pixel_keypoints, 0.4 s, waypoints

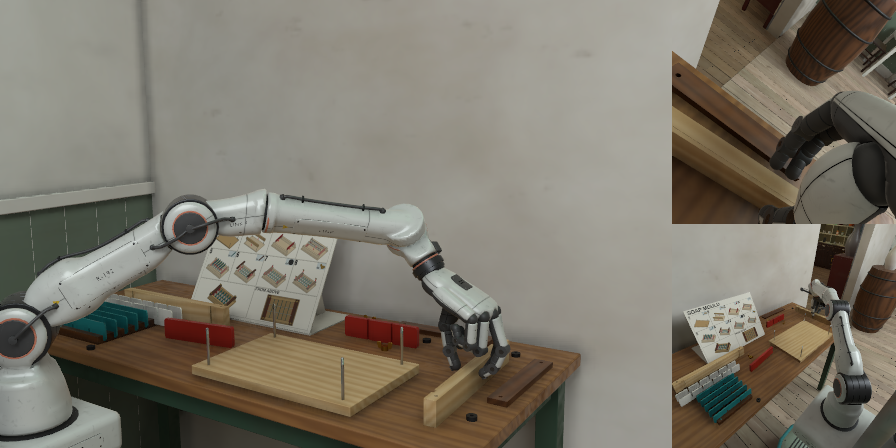R 263 272 1430, 1 99 16, 85 7 -52, 42, tips 21 35 177, 34 98 178, 9 98 178, -14 57 94, -30 56 85. Base. Camera 558, -2 -99 -16

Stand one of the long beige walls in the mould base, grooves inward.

R634627501617711502650720500t500499499i500500500m500500499l500500500 B500500500
